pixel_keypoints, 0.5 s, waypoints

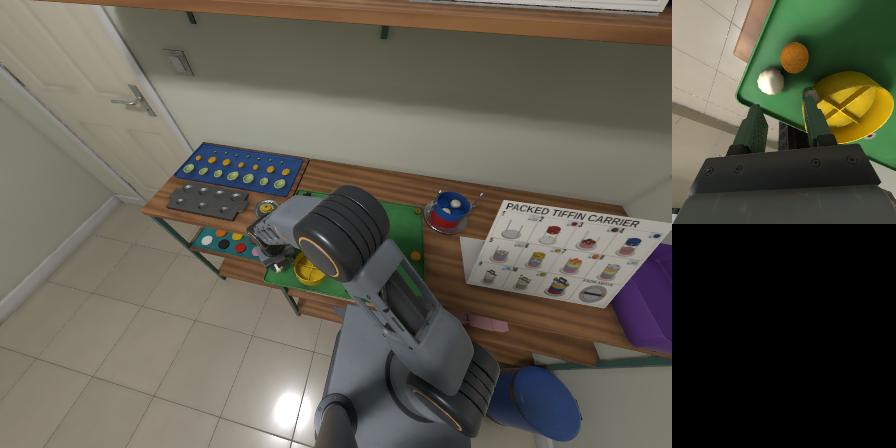R -180 122 729, 0 56 83, 84 -44 30, 46. Base. Head 14 55. Camera 744, 0 -57 -82

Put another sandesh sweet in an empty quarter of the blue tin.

R431527504430561504448547503 B500500500
